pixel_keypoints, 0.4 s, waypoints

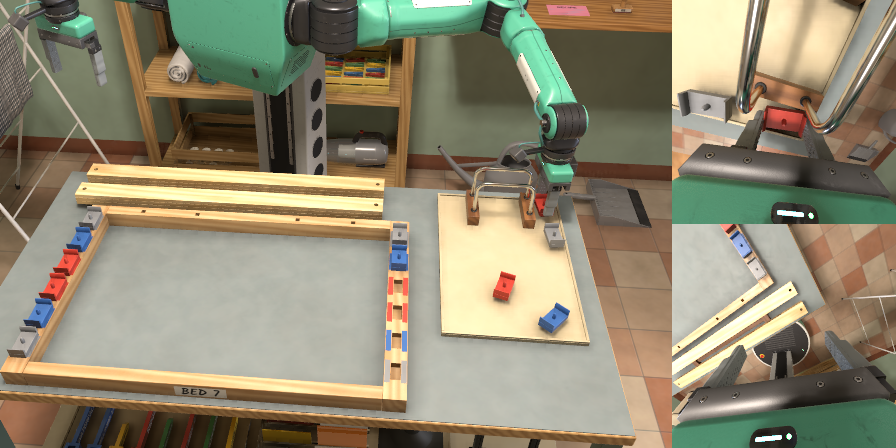R -524 -308 1420, 0 76 66, -89 -30 35, 110. L 462 -49 1546, 0 76 65, -3 -65 76, 53. Base. Camera 1012, 0 -76 -65

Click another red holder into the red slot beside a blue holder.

R228189500 L721378484706433483714460487 B500500500
